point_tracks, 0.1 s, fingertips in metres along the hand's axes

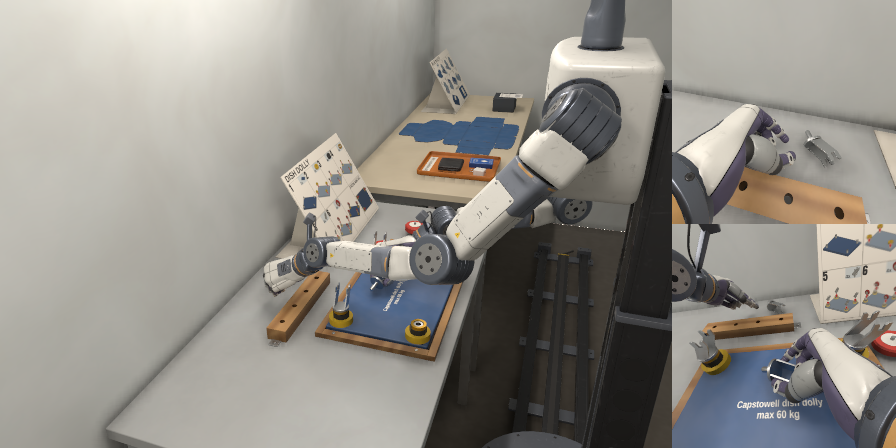R 115 141 1495, -41 90 -16, -77 -26 58, 14, tips 15 26 124, 15 67 125, 7 45 63, -10 42 56, -22 42 51. L -145 149 1496, -6 45 89, 99 -10 11, 7, tips 15 -31 125, 16 -62 125, 6 -44 74, -10 -40 66, -21 -39 59. Base. Camera 847, -4 -90 -44
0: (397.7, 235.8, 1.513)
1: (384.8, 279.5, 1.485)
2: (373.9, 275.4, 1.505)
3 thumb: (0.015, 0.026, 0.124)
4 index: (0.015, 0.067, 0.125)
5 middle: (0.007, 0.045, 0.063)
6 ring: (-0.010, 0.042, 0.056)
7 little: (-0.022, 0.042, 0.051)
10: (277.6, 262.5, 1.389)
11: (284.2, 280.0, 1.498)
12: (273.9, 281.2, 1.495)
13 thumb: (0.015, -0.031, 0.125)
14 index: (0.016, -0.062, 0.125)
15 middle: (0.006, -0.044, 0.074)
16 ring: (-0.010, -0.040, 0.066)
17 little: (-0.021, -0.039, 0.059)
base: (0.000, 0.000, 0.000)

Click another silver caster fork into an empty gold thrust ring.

0: (404.2, 220.3, 1.489)
1: (393.3, 265.8, 1.485)
2: (386.7, 263.4, 1.495)
3 thumb: (0.017, 0.044, 0.119)
4 index: (0.018, 0.051, 0.120)
7 little: (-0.021, 0.041, 0.052)
10: (277.7, 262.3, 1.389)
11: (284.4, 279.9, 1.497)
12: (273.9, 281.1, 1.494)
13 thumb: (0.015, -0.031, 0.124)
14 index: (0.016, -0.063, 0.125)
15 middle: (0.006, -0.044, 0.073)
17 little: (-0.021, -0.040, 0.060)
